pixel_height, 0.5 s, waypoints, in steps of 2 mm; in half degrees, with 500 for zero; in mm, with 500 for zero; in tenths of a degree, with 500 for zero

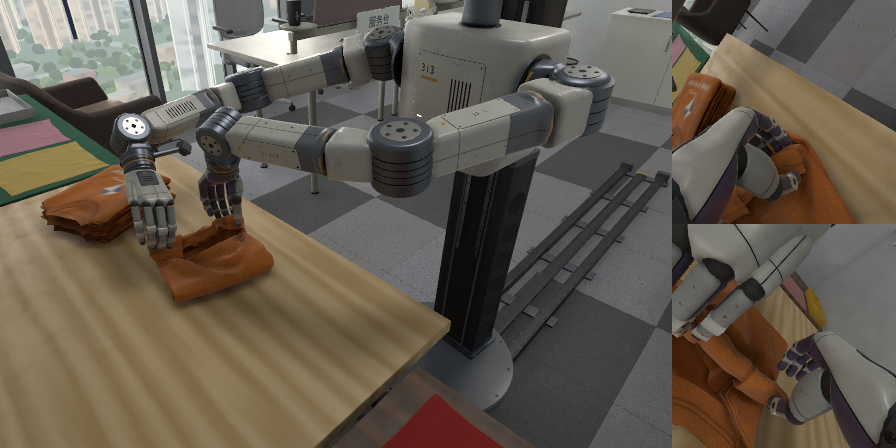R -344 525 745, -2 94 -33, 60 -25 -76, 35, tips 15 22 124, 21 72 125, 4 72 125, -13 72 122, -28 74 109. L -216 524 827, 9 98 -18, 46 -20 -86, 34, tips 15 -22 124, 21 -72 125, 4 -71 125, -13 -72 122, -28 -74 109. Base. Camera 1387, 0 55 84, 100 0 0

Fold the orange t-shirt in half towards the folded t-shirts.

R160236435500500500501t500499500i500500500m500500500r500501500l500500500 L234213435500500500501t500501500i500499500m500500500r500500500l500500500 B500500500
